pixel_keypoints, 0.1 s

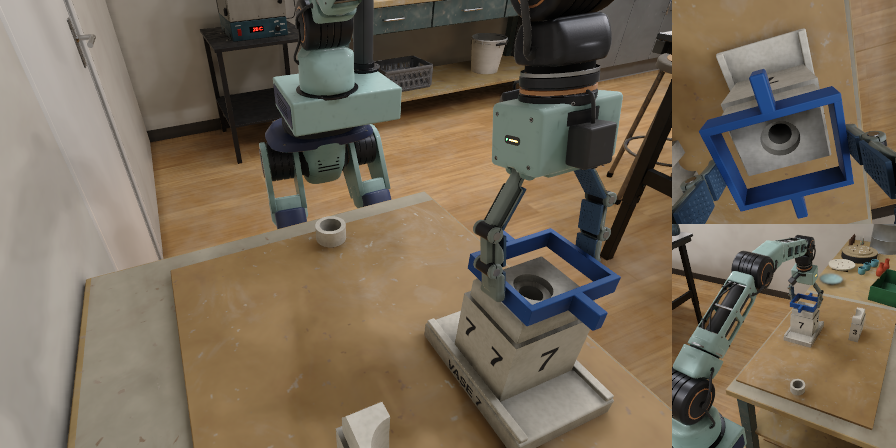R 222 50 461, 12 90 41, 93 -25 28, 115. Base. Camera 1308, -4 -81 -58

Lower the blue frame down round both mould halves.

R710414504654596510744548503
